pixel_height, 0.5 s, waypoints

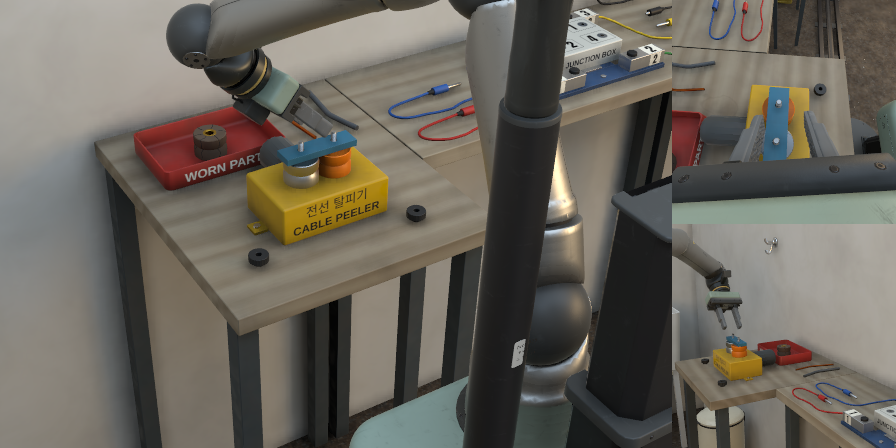R -27 757 1304, 59 72 36, 60 -11 -79, 43. Camera 911, 1 58 82, 100 -1 0

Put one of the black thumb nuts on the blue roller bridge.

R276166127451452525500
